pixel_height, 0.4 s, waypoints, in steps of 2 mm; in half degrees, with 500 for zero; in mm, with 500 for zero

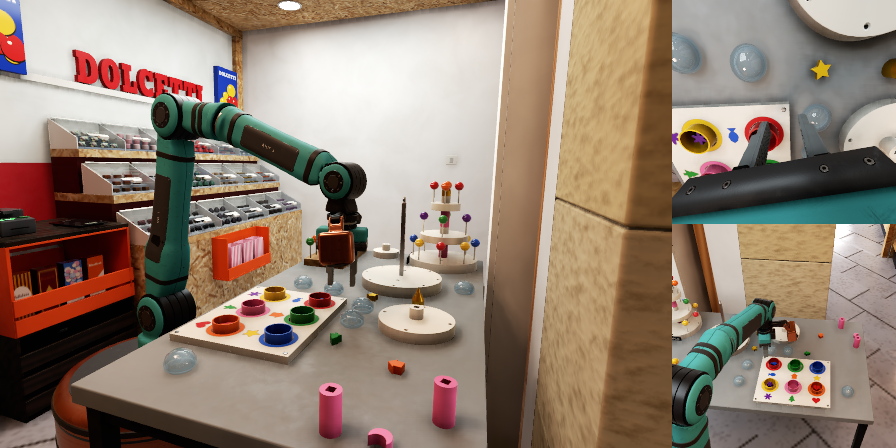R 16 260 857, 0 100 0, 99 0 -16, 39. Camera 1101, 0 15 99, 100 -1 0

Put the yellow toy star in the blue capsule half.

R373280414500466500500
